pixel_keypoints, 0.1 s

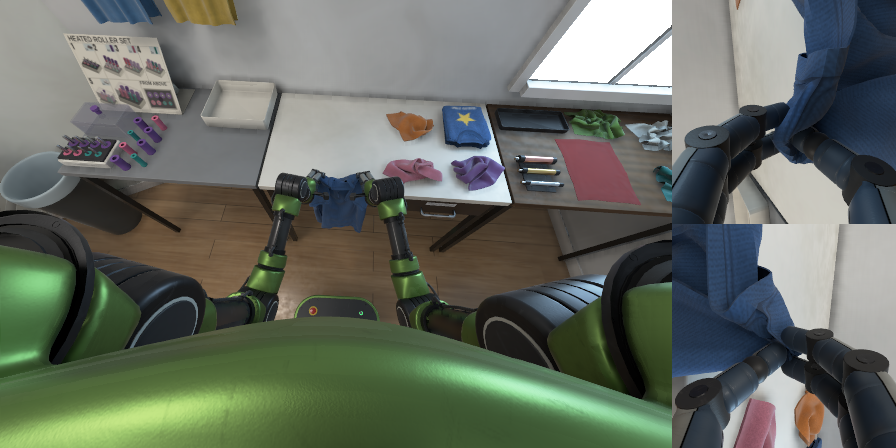R 97 -173 854, -26 -59 76, -13 -76 -64, 0, tips 0 -7 146, 12 7 148, -12 4 147. L -62 -179 858, 35 -56 75, -18 75 64, 0, tips 0 9 146, 12 -4 148, -12 -5 147. Base. Head 3 66. Camera 1600, 0 -41 -91

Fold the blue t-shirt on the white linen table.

R536452510524433510524426510t500528483i500477488m500478488 L470448510483431510483425510t500473484i500523487m500521489
